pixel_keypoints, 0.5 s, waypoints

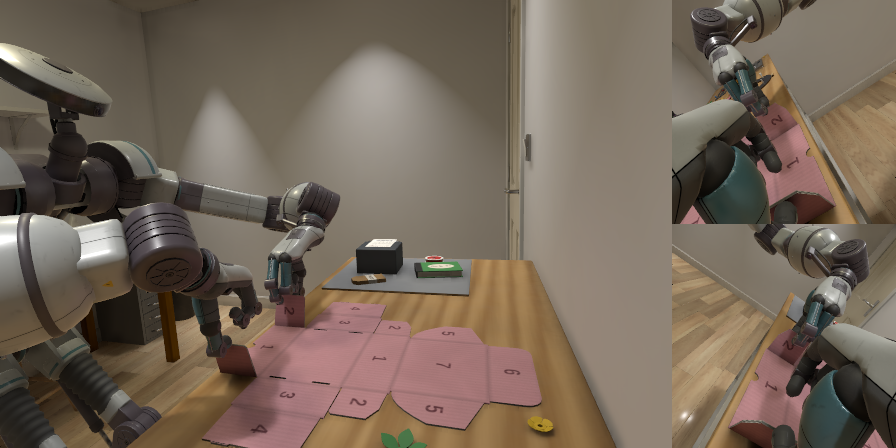R -163 188 693, 14 92 36, 30 -39 87, 21, tips 24 30 132, 25 87 135, 8 54 93. L -102 166 875, -1 100 -6, 33 6 94, 21, tips 24 -29 134, 25 -87 135, 9 -54 93. Base. Camera 351, -6 -99 -16

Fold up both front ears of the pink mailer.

R386583504396690501410663509t500493506i500500500m500500500 L453532499456616503446619496t500501500i500500500m500500499 B500500500
